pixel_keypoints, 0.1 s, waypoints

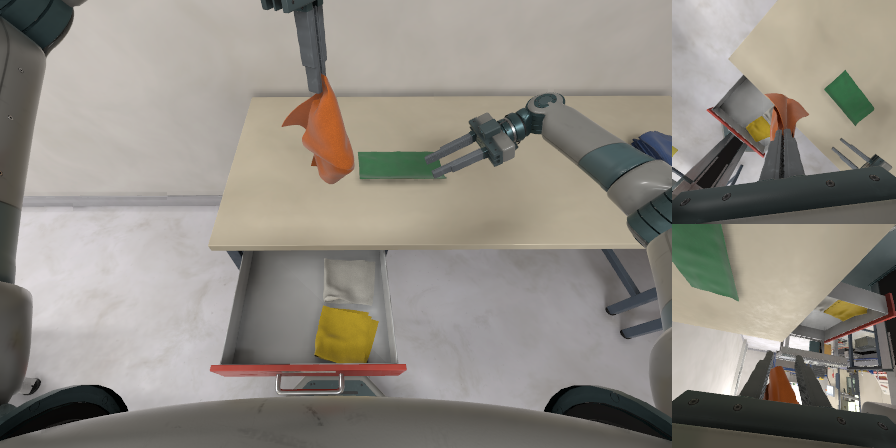R 250 -149 713, -87 40 30, 18 81 -56, 40. L -32 -243 480, 7 61 79, 58 -67 47, 3. Base. Head 0 55. Camera 1508, 0 -57 -82

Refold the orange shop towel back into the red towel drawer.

R645376481591397481599422480 L469161505484286504474296501 B500500500 E498499
